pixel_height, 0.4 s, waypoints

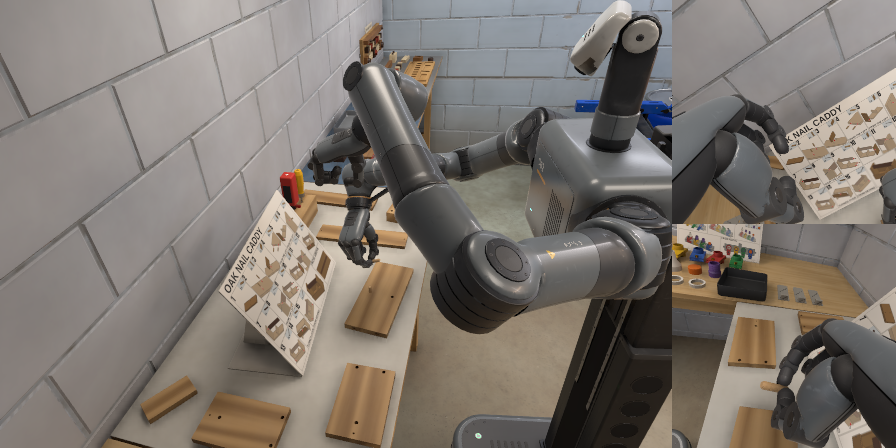R 24 703 842, 32 91 -26, -61 -1 -79, 0, tips 17 37 107, 25 54 109, 6 45 64, -14 43 57. L -35 423 750, -8 99 13, 98 10 -17, 13, tips 17 -25 108, 26 -65 109, 6 -44 75, -13 -41 66. Base. Camera 892, -5 57 82, 100 8 0

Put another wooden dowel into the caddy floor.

R360255242490521475500t501504499i500495497m500500500r500500500 L345206433525514514491t500498500i500503500m500499500r500501500 B500500500
